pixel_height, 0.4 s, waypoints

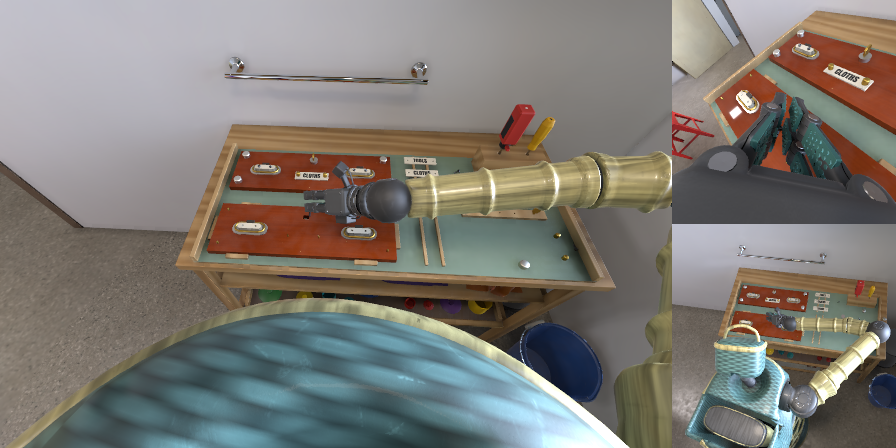R -58 568 461, -69 57 45, 72 48 50, 8. Base. Camera 701, 0 82 57, 100 0 0

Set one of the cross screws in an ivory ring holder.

R253202134551475492492 B500500500
